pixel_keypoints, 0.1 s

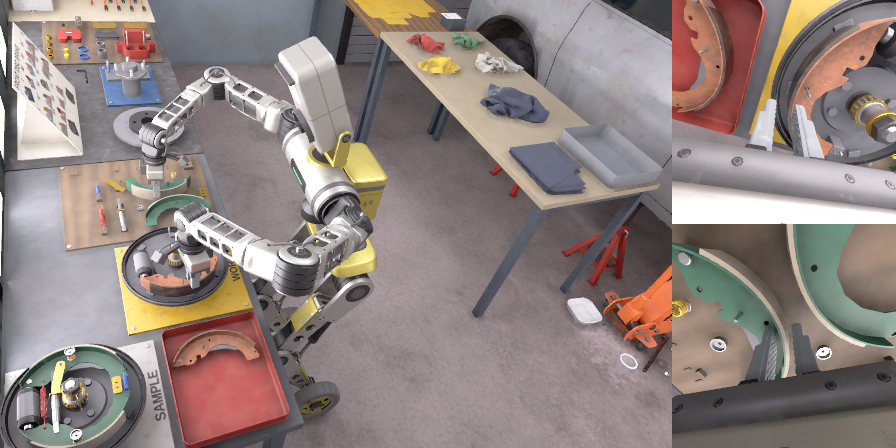R -559 -104 1617, -18 71 68, 24 70 -67, 19. L -354 136 1283, -18 71 68, -50 -66 56, 19. Base. Camera 1165, 18 -71 -68

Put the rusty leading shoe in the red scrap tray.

R320404500 L355534512352574511358590512 B500500500
